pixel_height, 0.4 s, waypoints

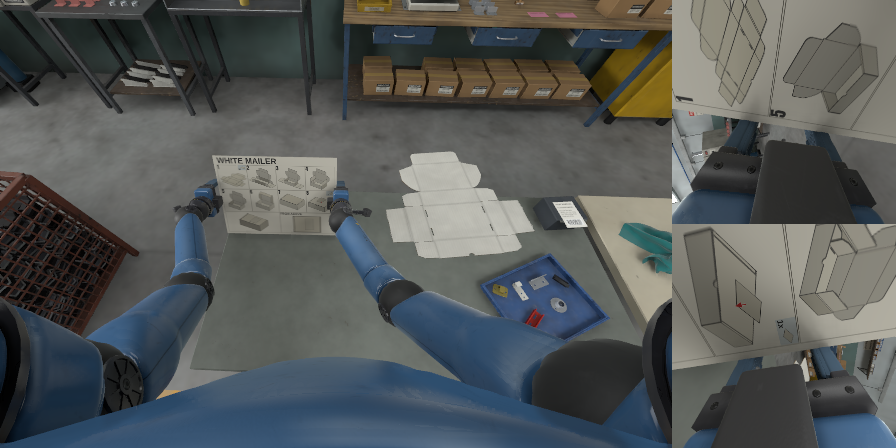R 17 783 621, 0 50 86, 1 -86 50, 66. L -432 780 627, 1 50 87, -1 87 -50, 66. Base. Head 0 58. Camera 915, 0 85 53, 100 0 0

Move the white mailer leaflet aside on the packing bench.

R344194170500499499499 L206193169500500499500 B501500500
